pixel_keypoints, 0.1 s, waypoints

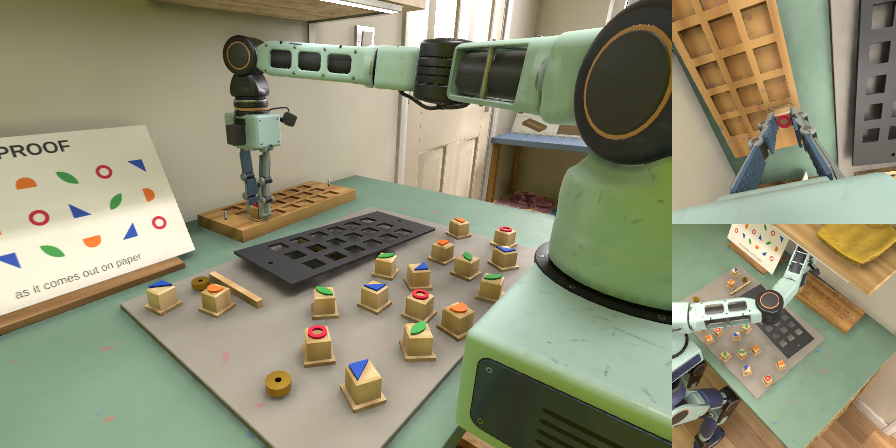R -159 -39 797, 0 93 36, 78 22 -59, 25. Base. Camera 301, 0 -93 -36

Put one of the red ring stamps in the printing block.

R418384501417469497427473505 B500500500
